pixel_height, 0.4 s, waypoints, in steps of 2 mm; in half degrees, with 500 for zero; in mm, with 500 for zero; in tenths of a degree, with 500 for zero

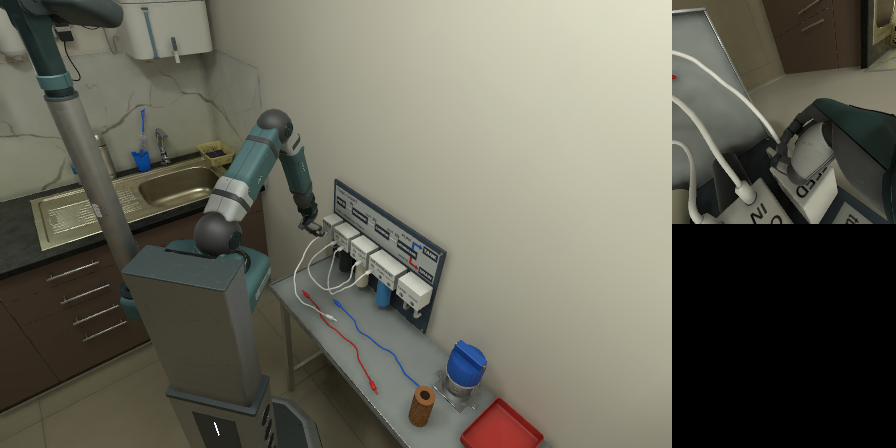R -35 954 1210, 64 77 -3, -56 50 66, 0, tips 18 37 106, 19 53 107, 7 45 63. Base. Camera 1933, 1 59 81, 100 -3 0

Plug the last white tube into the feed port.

R318233495501496500513t499489500i498516500m499499511 B500500499
